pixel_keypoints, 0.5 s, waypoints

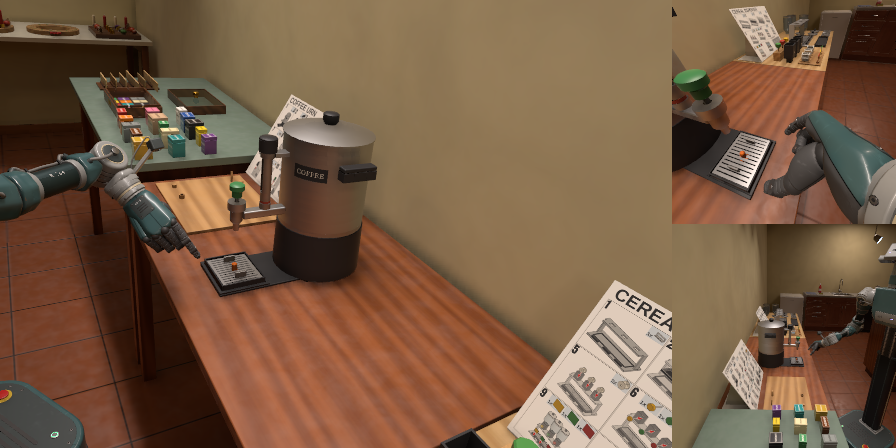R -310 37 1065, 41 61 68, 54 44 -72, 54, tips 15 -1 124, 15 94 126, 7 43 74, -10 40 66, -21 39 59. Base. Camera 656, 12 -89 -45

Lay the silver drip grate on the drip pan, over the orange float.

done
